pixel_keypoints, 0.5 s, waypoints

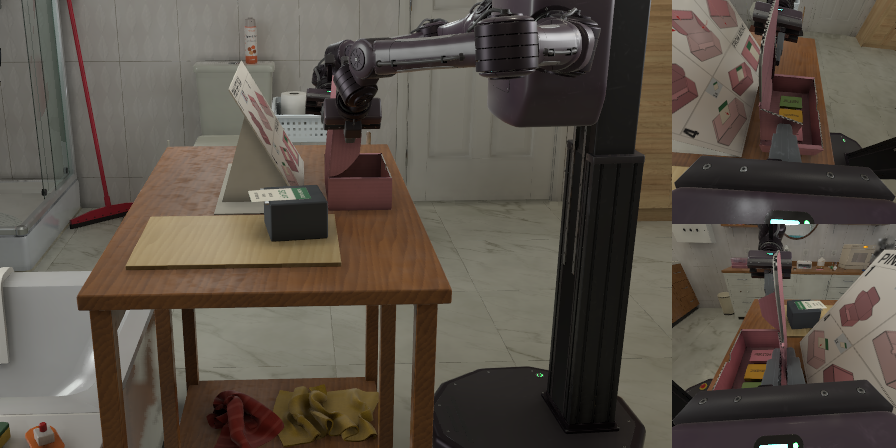R -13 -227 1943, 2 62 -78, -99 -8 -9, 7. L 29 -182 1766, -3 36 93, 100 -2 4, 0. Base. Camera 1356, 0 -95 -32

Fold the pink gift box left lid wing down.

R509320503508359502500354501 L531339510532380509522380509 B500500500
